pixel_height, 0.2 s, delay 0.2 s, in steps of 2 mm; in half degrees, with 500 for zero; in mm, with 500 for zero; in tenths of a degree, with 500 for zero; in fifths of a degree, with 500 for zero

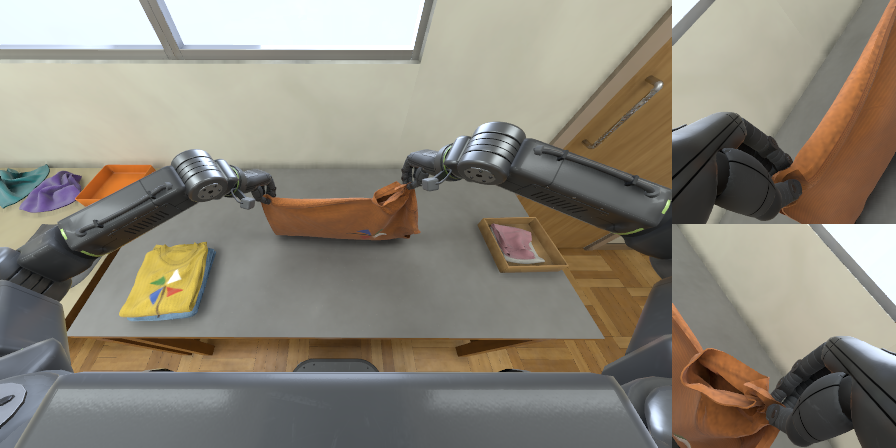R 172 373 378, -4 99 11, -36 -12 93, 0, tips 14 36 102, 17 49 105, 4 48 105, -11 43 103, -23 46 92. L -176 438 387, 4 100 7, -44 8 -90, 0, tips 14 -37 102, 18 -48 105, 3 -47 105, -11 -41 102, -23 -43 92. Base. Head 0 54. Camera 1491, 0 82 58, 100 0 0

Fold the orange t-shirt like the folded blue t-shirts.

R410160578500503499500t501510496i500491497m499496499r500500500l500500500 L267180543500498501500t500488495i499511496m500504498r500500500l500500500 B500500500
